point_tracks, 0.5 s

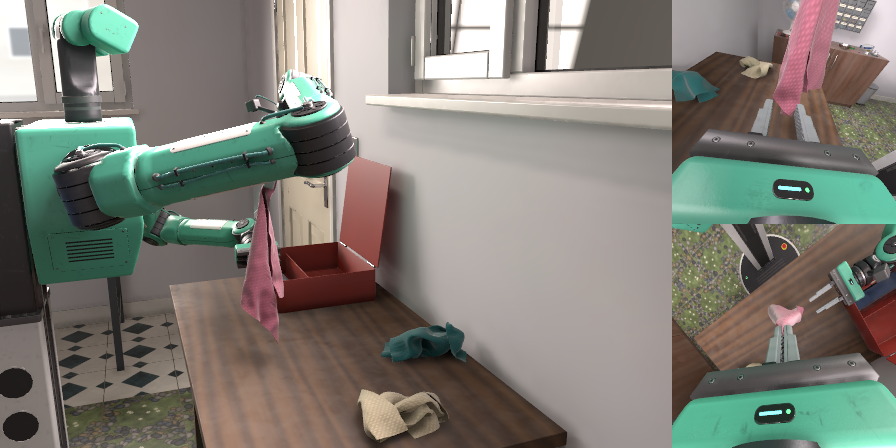R -142 -90 1305, -32 91 24, 10 -23 97, 2. L -169 118 1459, 33 42 -85, -94 9 -32, 33. Base. Camera 618, -2 -97 -23
0: (286.4, 129.0, 1.275)
1: (268.6, 182.3, 1.294)
2: (270.6, 180.7, 1.315)
10: (254.7, 249.1, 1.560)
11: (254.8, 272.8, 1.450)
12: (276.1, 270.2, 1.468)
base: (0.000, 0.000, 0.000)

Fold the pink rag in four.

0: (286.4, 129.0, 1.276)
1: (268.7, 182.2, 1.295)
2: (270.5, 180.8, 1.315)
10: (254.7, 249.0, 1.560)
11: (254.8, 272.8, 1.450)
12: (276.1, 270.2, 1.468)
